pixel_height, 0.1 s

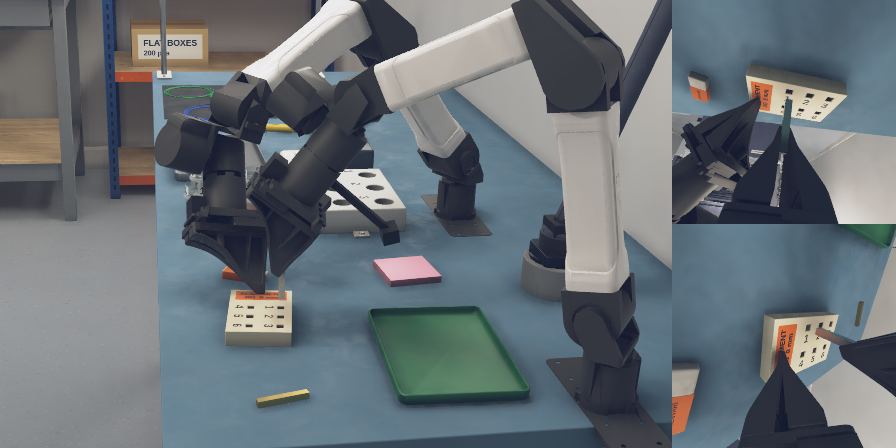R -79 546 1200, 9 78 -62, 35 -61 -71, 0. L -51 501 1158, -59 81 -2, 3 -1 -100, 7. Camera 578, 1 36 93, 100 -4 0

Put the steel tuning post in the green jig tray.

R259284031500500500501 L278260084500500501493
